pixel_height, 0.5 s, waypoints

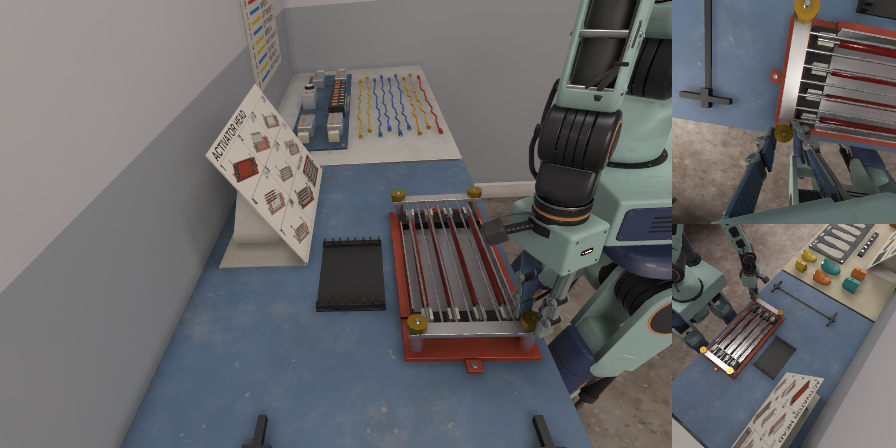R 256 481 419, 2 100 -1, -37 2 93, 29. Base. Camera 564, -5 57 82, 100 8 0

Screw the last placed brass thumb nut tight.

R533314083502626500491 B500500500
